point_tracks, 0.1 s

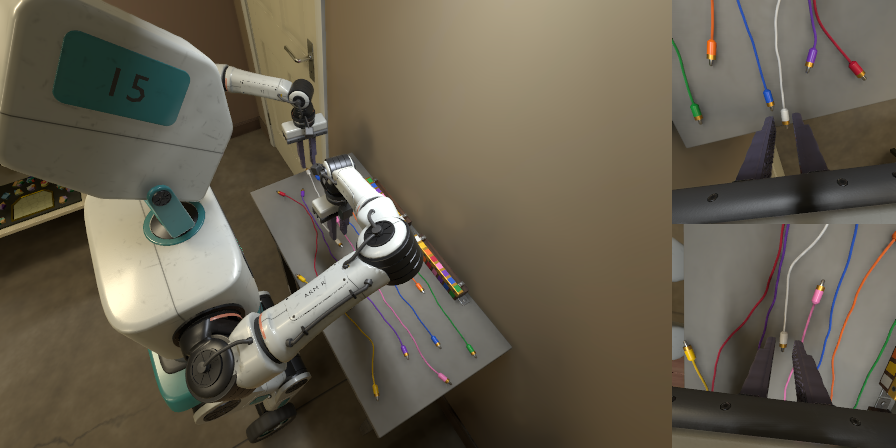R 6 24 971, 0 57 82, 85 -43 30, 24. L -94 -208 1130, 0 57 82, -92 32 -22, 24. Base. Camera 1693, 0 -57 -82
0: (337.5, 206.0, 0.873)
1: (330.7, 234.6, 0.965)
2: (343.7, 228.0, 0.978)
10: (304.3, 133.1, 1.031)
11: (300.9, 163.0, 1.125)
12: (313.2, 159.4, 1.135)
base: (0.000, 0.000, 0.000)

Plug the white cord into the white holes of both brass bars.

0: (337.2, 209.5, 0.886)
1: (330.7, 237.6, 0.977)
2: (343.2, 230.5, 0.991)
10: (304.3, 137.0, 1.046)
11: (300.9, 166.2, 1.140)
12: (313.1, 162.7, 1.149)
